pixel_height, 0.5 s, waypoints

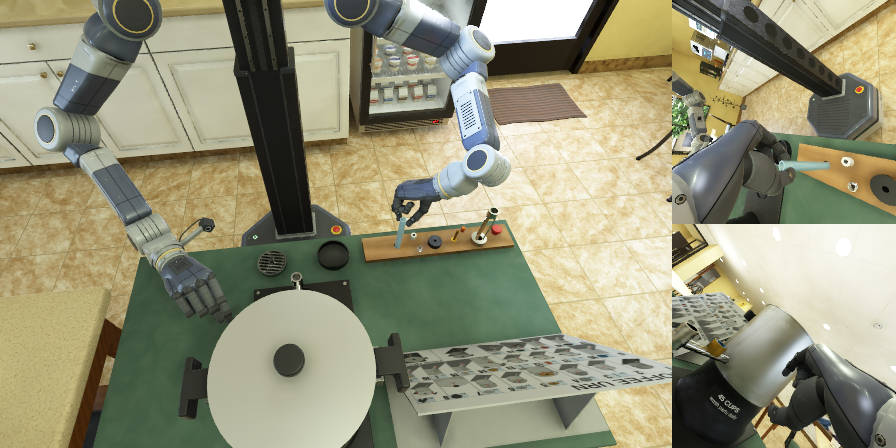R -218 622 242, 47 61 -63, 53 -77 -34, 30, tips 15 15 124, 15 78 125, 7 44 74, -10 40 66, -21 39 59. L 154 677 505, -21 94 -27, 78 -1 -63, 2, tips 15 -34 124, 16 -60 126, 6 -44 70, -10 -40 61, -21 -39 55. Base. Camera 807, -1 81 59, 100 2 0

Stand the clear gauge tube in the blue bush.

R222315186500500500499t500501500i500500500m500500500r500500500l500500499 L402217143501499501498t500495499i501505499m500500498r500500500l500499499 B500500500
